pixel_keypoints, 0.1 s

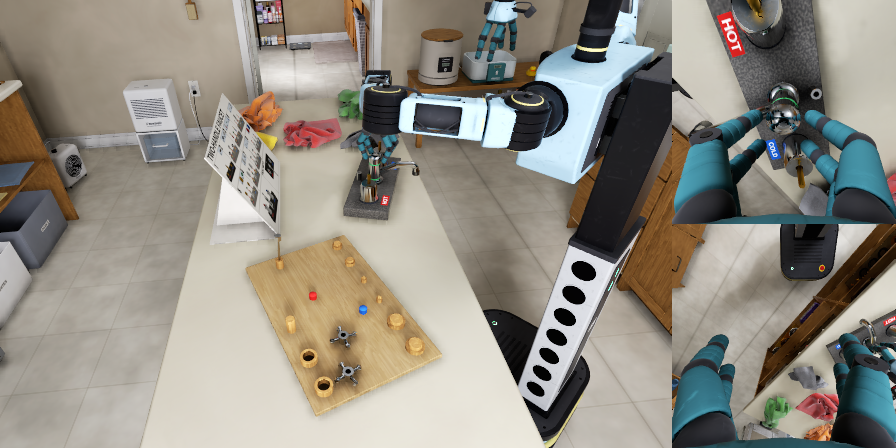R 466 -506 1295, 4 80 60, -70 45 -55, 112, tips 19 -66 131, 19 66 131, -19 66 131, -19 -66 131. L 125 -211 1346, 4 80 60, -88 -25 39, 43, tips 19 29 131, 19 -30 131, -19 -28 131, -19 27 131. Base. Camera 767, -4 -80 -61

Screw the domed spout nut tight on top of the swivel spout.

R665173500669232500646248500 L539326487528380485549384491t500500500i500500500m500499500r500502500 B500500500
